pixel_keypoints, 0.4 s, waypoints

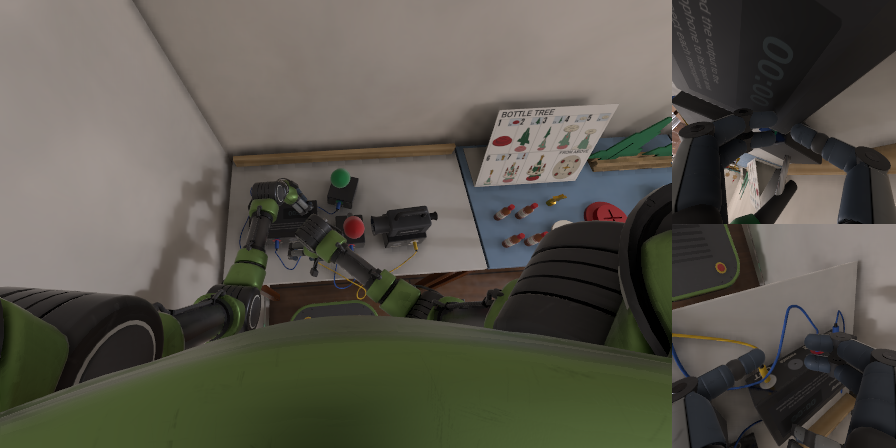R -110 111 909, -51 31 80, -86 -26 -45, 38, tips 0 -27 128, 12 28 130, -12 28 130. L -104 -76 1009, 53 29 79, -37 -76 53, 13, tips 0 16 129, 12 -15 130, -12 -15 131. Base. Camera 984, 0 -37 -93

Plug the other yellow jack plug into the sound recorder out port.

R487508538481528533467527541t500503501i500497500m500497500 L450451512470463515474479504t500520509i500500500m500500500 B500500500
